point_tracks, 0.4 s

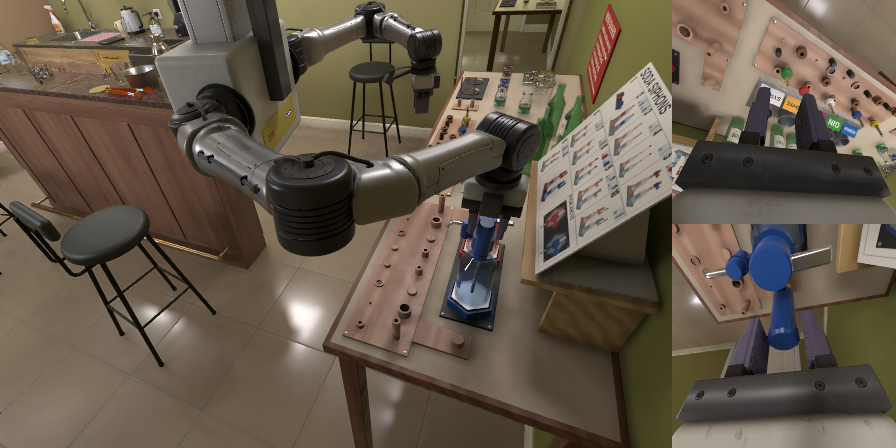R 277 3 668, 10 76 65, 90 20 -38, 38. L 258 -357 1104, 10 76 65, 8 -65 75, 29. Base. Camera 751, -10 -76 -65
0: (498.0, 169.2, 0.591)
1: (469.5, 221.6, 0.679)
2: (502.8, 228.0, 0.658)
10: (422.2, 64.4, 1.027)
11: (419.3, 102.1, 1.123)
12: (420.8, 108.8, 1.086)
base: (0.000, 0.000, 0.000)

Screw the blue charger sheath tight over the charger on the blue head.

0: (498.1, 169.6, 0.591)
1: (473.2, 230.7, 0.661)
2: (497.9, 219.6, 0.677)
10: (422.2, 64.4, 1.027)
11: (419.2, 102.2, 1.123)
12: (420.8, 108.8, 1.086)
